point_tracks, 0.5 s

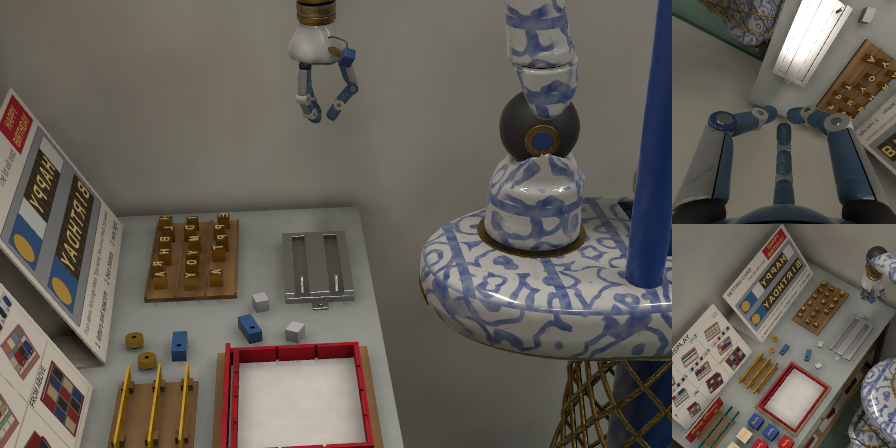R -25 -174 1697, 3 89 46, -100 3 1, 13, tips 0 -18 144, 11 6 144, -11 6 144. Base. Camera 851, -2 -89 -46
0: (316.4, 37.7, 1.642)
1: (329.6, 111.6, 1.697)
2: (308.7, 112.1, 1.697)
3: (0.000, -0.018, 0.144)
4: (0.011, 0.006, 0.144)
5: (-0.011, 0.006, 0.144)
base: (0.000, 0.000, 0.000)

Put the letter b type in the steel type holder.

0: (295.9, 51.8, 1.643)
1: (312.2, 127.1, 1.691)
2: (285.9, 123.8, 1.705)
3: (0.000, -0.021, 0.147)
4: (0.018, 0.011, 0.147)
5: (-0.018, 0.011, 0.147)
